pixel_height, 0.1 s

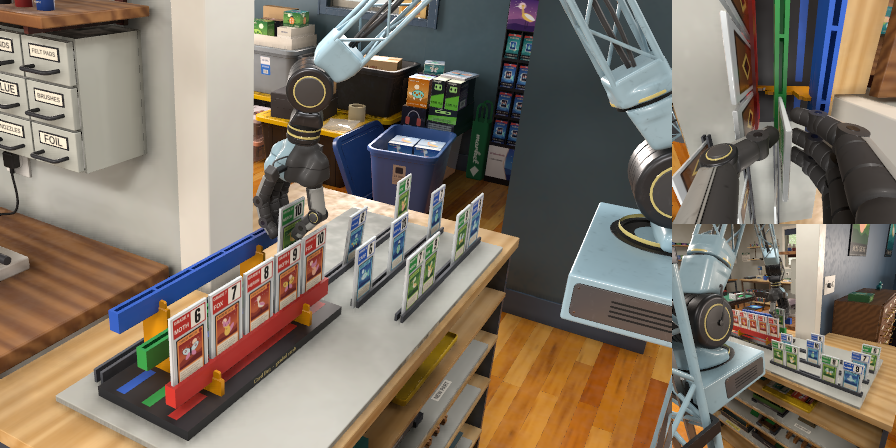R -57 542 1219, -10 99 7, -84 -12 53, 12, tips 0 -19 175, 30 16 177, 0 16 178, -30 17 177. Base. Camera 743, 2 40 92, 100 -5 0

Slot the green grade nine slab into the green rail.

R290225201500500500503t500499500i500501500m500501500r500500500 B500500500
